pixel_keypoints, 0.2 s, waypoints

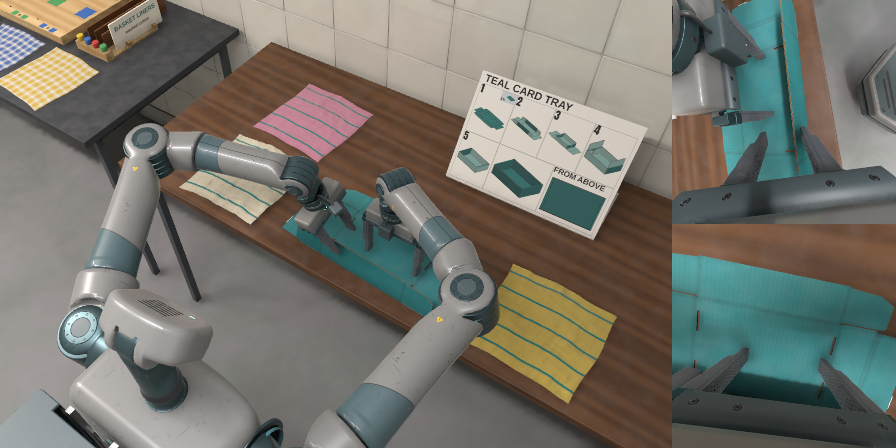R 140 84 1542, 4 64 77, 81 43 -40, 128. L 16 33 1527, 36 52 77, -55 79 -27, 61. Base. Camera 1257, -4 -64 -77

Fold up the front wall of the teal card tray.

R556506504529531504581573502 L492480518501536517517502516 B500500500
